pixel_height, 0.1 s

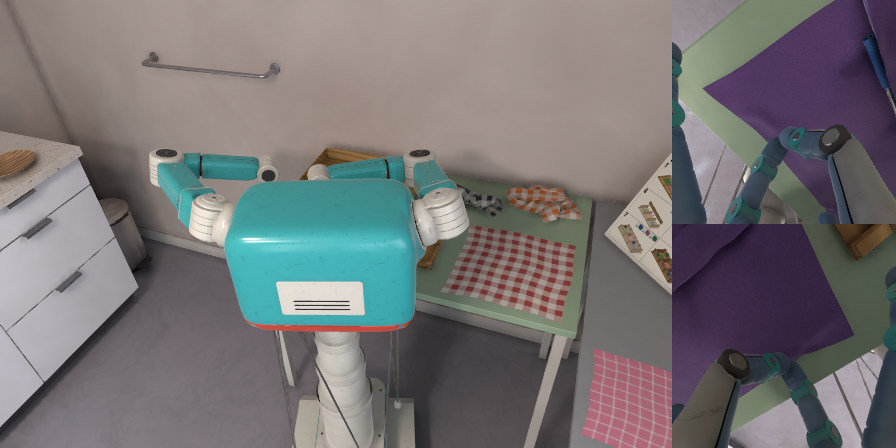R -117 1031 1230, 1 100 0, -32 0 -95, 0, tips 0 -4 120, 85 0 116, 0 6 123, -86 0 117. L -276 1033 1305, 1 100 -1, 21 1 98, 0, tips 0 5 121, 85 0 116, 0 -5 123, -85 0 117. Base. Camera 1095, -6 62 78, 100 9 0

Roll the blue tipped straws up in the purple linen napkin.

R326237059500500500520t500485502i509500494m500513501r492500494 L278226058500500500520t500514501i507500495m500487501r491500494
